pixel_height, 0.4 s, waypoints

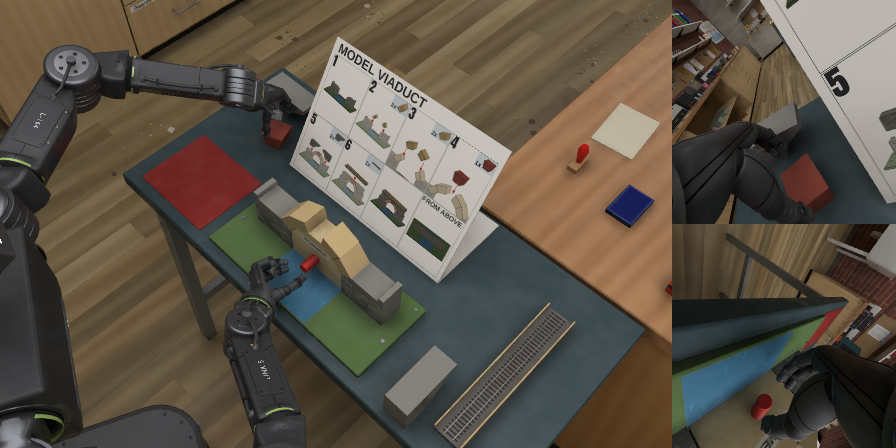R -93 1114 668, 74 25 63, -67 34 65, 40, tips 13 13 105, 20 65 106, 5 66 106, -8 34 56, -18 33 50. L -141 1115 1052, 0 100 0, -44 0 -90, 67, tips 13 0 105, 20 -79 106, 5 -79 106, -8 -34 55, -18 -33 50. Base. Camera 1177, -1 82 57, 100 1 0

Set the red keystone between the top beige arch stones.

R292272064500500500501t500500500i500500500m500500500r500500500l500500500 L275120062500500500500t500501500i500500500m500500500r500500500l500500500 B500500500
